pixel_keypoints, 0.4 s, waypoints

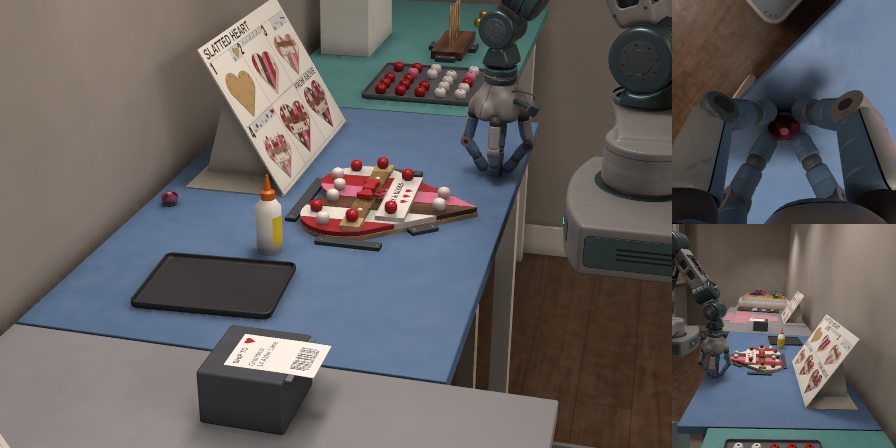R 301 -115 2079, 1 91 42, -97 -9 23, 27, tips 0 -23 158, 23 0 158, 0 24 158, -23 0 158. Base. Camera 783, -1 -91 -41

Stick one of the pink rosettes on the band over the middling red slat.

R661317500665409501649407499t500505497i490500495m500490496r509500496 B500500500
